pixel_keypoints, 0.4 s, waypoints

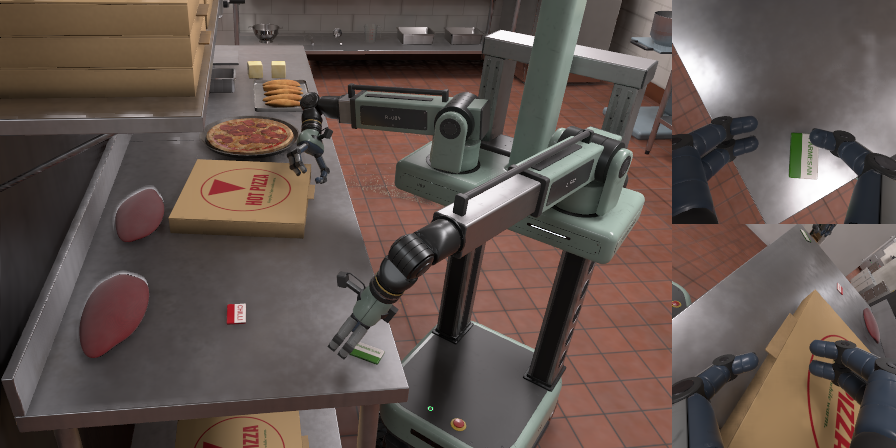R -74 -128 1691, -2 91 -41, -67 -32 -67, 50, tips 0 -34 131, 12 33 132, -12 33 132. L 19 221 1165, -44 68 58, 43 -41 81, 51, tips 0 34 131, 12 -33 132, -12 -33 132. Camera 845, 4 -85 -52

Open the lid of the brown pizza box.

R474376500482438502463422498t500500499i500500500m500500500 L557620515536660515520686523t500500500i500500500m500500500
